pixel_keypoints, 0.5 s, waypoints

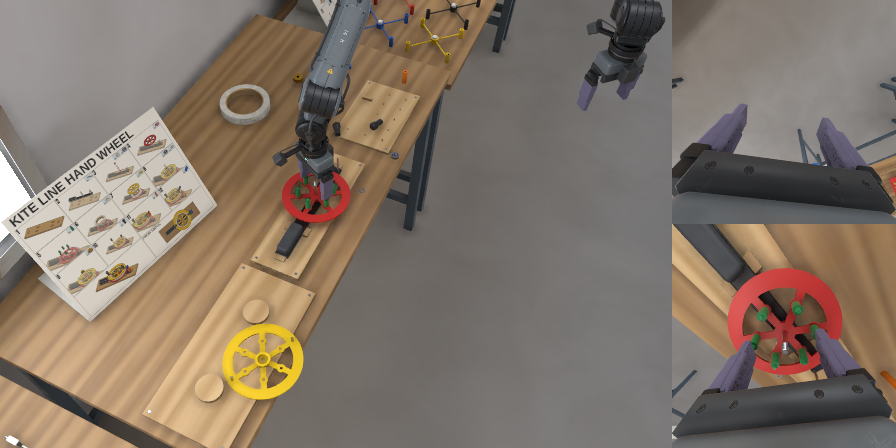R -50 -102 1574, 1 59 81, -59 -65 48, 81. L 600 -284 1415, 1 59 81, 94 -28 20, 94. Base. Camera 2097, 0 -59 -81

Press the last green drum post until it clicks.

R483390515496457514473421513 L783246500 B500500500
